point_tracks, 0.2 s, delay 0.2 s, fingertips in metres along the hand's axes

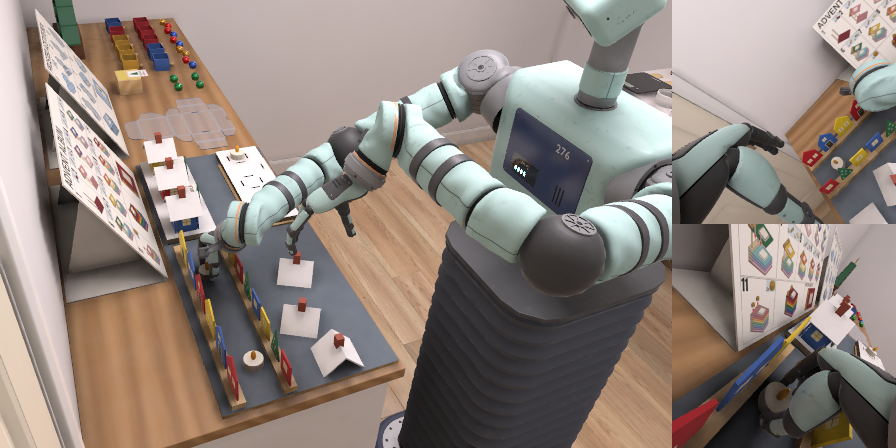R -262 93 1215, -22 83 51, -53 -54 65, 21, tips 13 16 105, 13 62 105, 5 36 62. L -22 21 908, -8 79 60, 91 -20 37, 81, tips 13 10 103, 18 -89 104, 3 -90 105. Base. Camera 849, 8 -79 -60
0: (213.3, 219.7, 1.153)
1: (210.5, 274.7, 1.201)
2: (202.7, 262.7, 1.228)
3 thumb: (0.013, 0.016, 0.105)
4 index: (0.013, 0.062, 0.105)
5 middle: (0.005, 0.036, 0.062)
10: (326.1, 170.4, 0.836)
11: (350.4, 230.4, 0.927)
12: (290.0, 244.0, 0.889)
13 thumb: (0.013, 0.010, 0.103)
14 index: (0.018, -0.089, 0.104)
15 middle: (0.003, -0.090, 0.105)
base: (0.000, 0.000, 0.000)

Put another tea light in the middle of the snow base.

0: (213.0, 219.1, 1.153)
1: (208.5, 271.4, 1.207)
2: (204.0, 264.6, 1.222)
3 thumb: (0.014, 0.027, 0.103)
4 index: (0.015, 0.050, 0.103)
5 middle: (0.005, 0.036, 0.059)
10: (326.1, 170.4, 0.836)
11: (350.4, 230.4, 0.927)
12: (290.0, 243.9, 0.890)
